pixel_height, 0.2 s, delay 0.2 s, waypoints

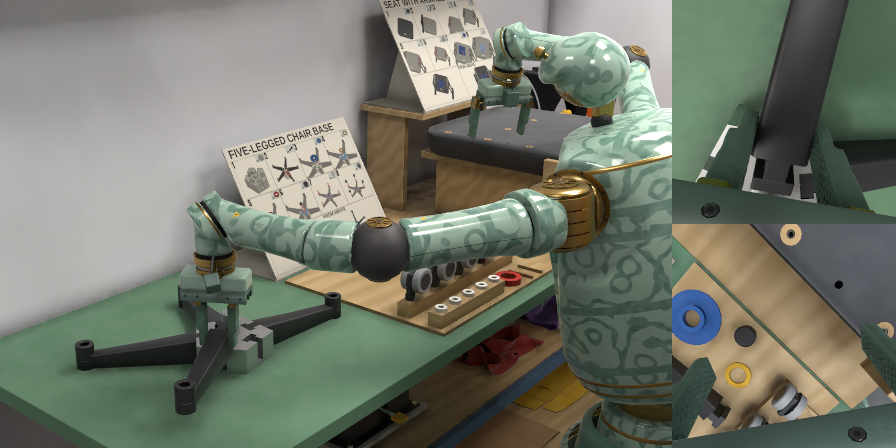R 366 484 2080, -7 97 22, 95 0 30, 110. L -194 686 1418, 0 100 -1, -99 0 16, 39. Base. Camera 758, 0 32 95, 100 0 0

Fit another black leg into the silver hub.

R496129274500500500500 L218340066501499501461 B500499500
